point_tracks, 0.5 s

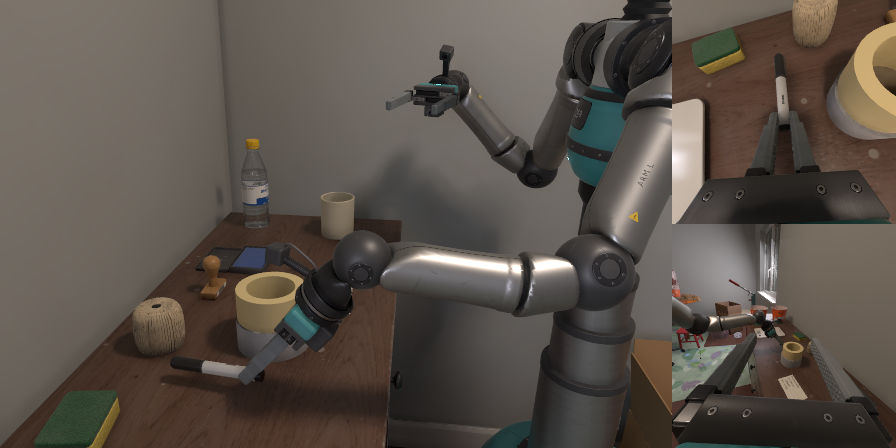R 145 -220 1004, -50 37 -78, -87 -19 47, 80. L -112 195 719, -63 67 39, 27 -28 92, 16. Camera 477, 0 -94 -35
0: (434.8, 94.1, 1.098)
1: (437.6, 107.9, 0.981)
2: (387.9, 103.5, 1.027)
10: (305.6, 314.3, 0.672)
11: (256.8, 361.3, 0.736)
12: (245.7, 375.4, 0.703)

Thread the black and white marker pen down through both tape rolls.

0: (434.7, 94.1, 1.098)
1: (437.5, 108.0, 0.981)
2: (387.8, 103.5, 1.027)
10: (294.5, 270.1, 0.656)
11: (253.3, 333.2, 0.712)
12: (242.9, 336.6, 0.695)
